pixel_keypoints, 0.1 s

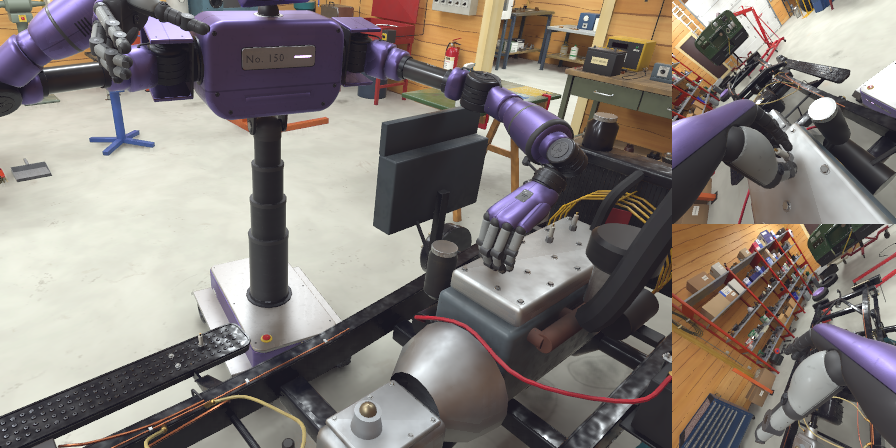R -365 -392 1083, 78 53 -33, -60 48 -64, 168, tips 26 -19 216, 37 182 218, 7 183 219, -22 184 213, -49 181 180. L 470 98 1493, -5 89 45, 88 -17 43, 25, tips 26 -56 217, 37 -108 219, 7 -108 219, -22 -109 213, -48 -112 191. Camera 1677, 5 -88 -47

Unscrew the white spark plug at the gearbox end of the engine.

R291189500362207500289239500t500500500i500500500m500500500r500500500 L667495500664547500652551502t501500500i500501500m500499500
